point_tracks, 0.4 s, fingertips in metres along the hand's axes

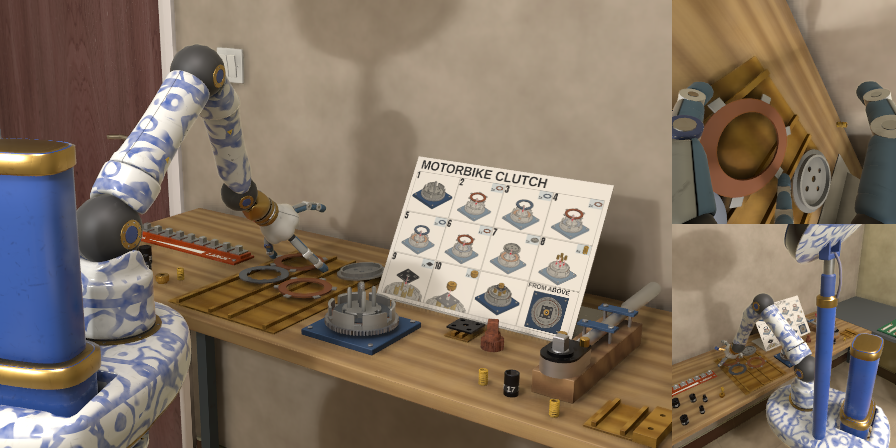R -67 43 2146, 51 43 75, 86 -29 -42, 142, tips 0 -87 144, 76 44 143, -76 44 143. Base. Camera 693, 0 -96 -28
0: (274.5, 219.5, 2.056)
1: (274.4, 252.8, 2.180)
2: (336.1, 232.1, 2.111)
3 thumb: (0.000, -0.087, 0.144)
4 index: (0.076, 0.044, 0.143)
5 middle: (-0.076, 0.044, 0.143)
base: (0.000, 0.000, 0.000)

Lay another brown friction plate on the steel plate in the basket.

0: (274.7, 221.6, 2.058)
1: (274.5, 254.8, 2.181)
2: (336.2, 234.2, 2.113)
3 thumb: (0.000, -0.081, 0.147)
4 index: (0.070, 0.040, 0.146)
5 middle: (-0.070, 0.041, 0.146)
